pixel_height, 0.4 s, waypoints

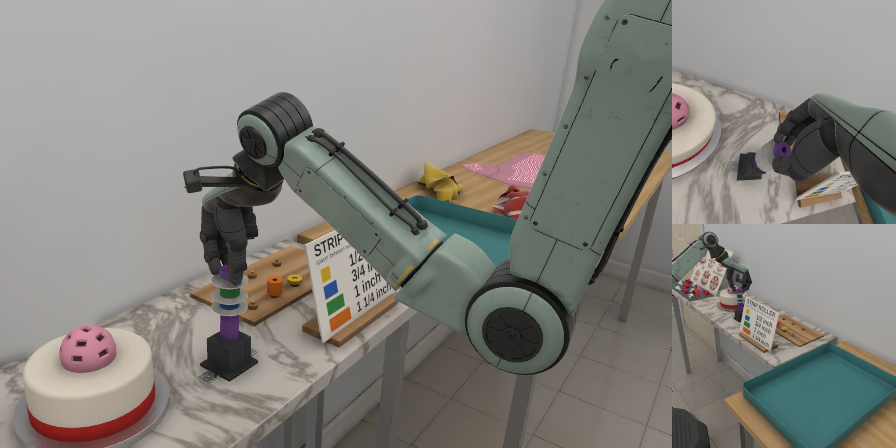R -139 381 780, 0 100 0, -47 0 88, 25, tips 16 32 148, 32 73 150, 9 79 150, -13 52 67. Base. Camera 552, 2 36 93, 100 -5 0

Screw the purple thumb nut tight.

R227266171500500500514t501495500i499511500m499505499r500499506 B500500500
